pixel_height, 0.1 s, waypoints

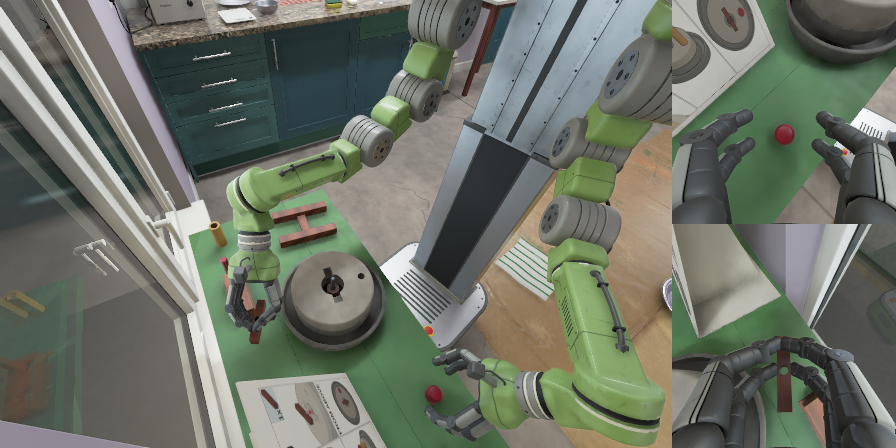R -149 575 233, -2 75 -66, -100 0 3, 0, tips 18 -7 141, 18 2 139, -18 12 145, -18 -13 146. L 203 613 126, -55 81 20, 34 0 94, 70, tips 18 43 147, 18 -43 147, -18 -43 147, -18 42 147. Base. Camera 672, 1 76 65, 100 -1 0

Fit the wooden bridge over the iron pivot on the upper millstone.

R268303136500504500500t500505496i500492496m500476487r500525487 L441389058500501501501t500500500i500500500m500500500r500500500 B500499500
